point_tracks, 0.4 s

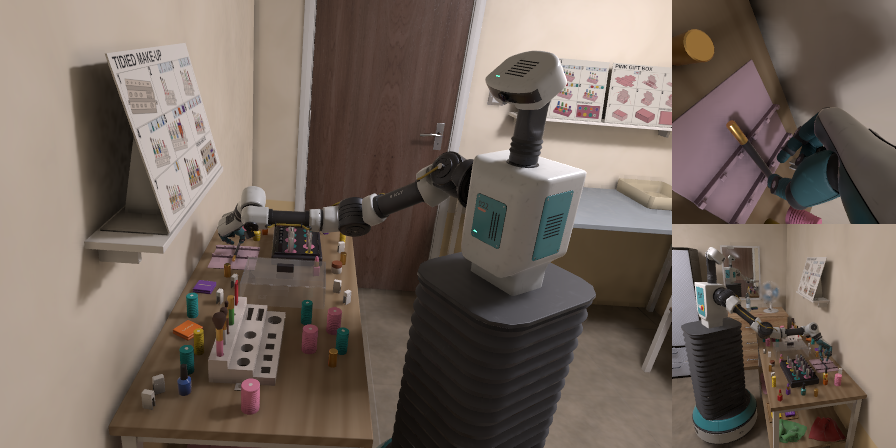R -336 58 1589, 9 52 85, -99 14 2, 7, tips 15 31 124, 15 62 126, 7 44 74, -10 40 66, -21 39 60. Base. Camera 751, 8 -92 -39
0: (225.0, 221.5, 1.487)
1: (239.0, 239.7, 1.589)
2: (231.2, 240.8, 1.589)
3: (0.015, 0.031, 0.124)
4: (0.015, 0.062, 0.126)
5: (0.007, 0.044, 0.074)
6: (-0.010, 0.040, 0.066)
7: (-0.021, 0.039, 0.060)
base: (0.000, 0.000, 0.000)

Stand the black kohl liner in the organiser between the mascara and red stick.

0: (225.4, 231.5, 1.499)
1: (239.3, 249.0, 1.601)
2: (231.6, 250.0, 1.601)
5: (0.006, 0.044, 0.075)
6: (-0.010, 0.040, 0.067)
7: (-0.020, 0.039, 0.060)
